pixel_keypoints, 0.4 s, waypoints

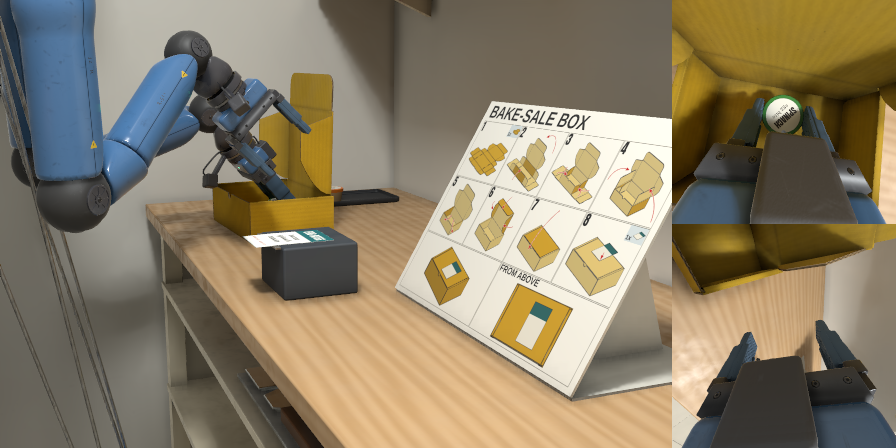R -88 -129 1435, 65 63 43, 64 -76 14, 86. L -105 -49 1657, 58 70 41, 41 18 -89, 56. Base. Camera 1196, -1 -98 -20

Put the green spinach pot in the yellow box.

L409405502453476504440467501 B500500500
